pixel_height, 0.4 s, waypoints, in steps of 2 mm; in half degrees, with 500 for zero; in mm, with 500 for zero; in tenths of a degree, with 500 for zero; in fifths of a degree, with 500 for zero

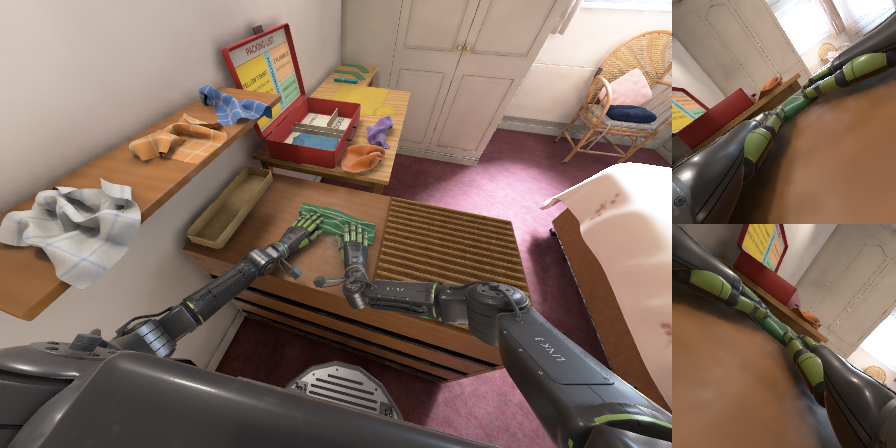R 41 672 426, -3 86 50, 6 -50 86, 30, tips 56 104 74, 27 143 97, 5 154 101, -17 146 96, -40 123 85. L -93 669 469, 31 86 39, -44 50 -75, 30, tips 56 -104 74, 26 -144 97, 4 -154 102, -17 -145 97, -40 -123 85. Base. Head 12 50. Camera 1316, 0 77 64, 100 0 0

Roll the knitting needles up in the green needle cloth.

R348250321499500500499t500500500i500500500m500499501r499498503l500500500 L311239323501500500501t500500500m500501501r500500500l500500501 B500500500 E499500
